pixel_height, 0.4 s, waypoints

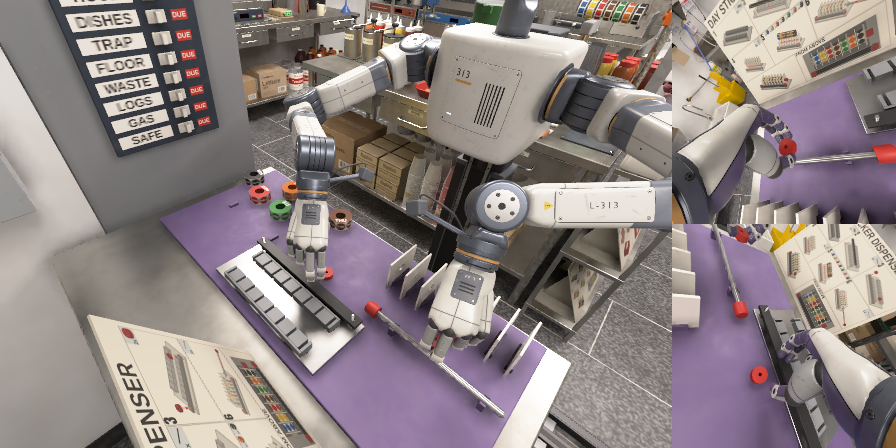R -21 504 461, -1 100 0, -4 0 -100, 42, tips 15 18 124, 24 76 125, 6 75 125, -10 41 66, -22 39 59. L 171 463 274, 0 100 0, 43 0 90, 21, tips 15 -28 124, 24 -63 125, 6 -64 125, -10 -43 55, -22 -42 50. Base. Camera 568, 2 65 76, 100 -4 0

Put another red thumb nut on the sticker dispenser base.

R325261060501443499501t500500500i500500500m500500500r500500500l501501499 L434337104500500500485t502476491i498513496m500513494r500500500l500500500 B500500500
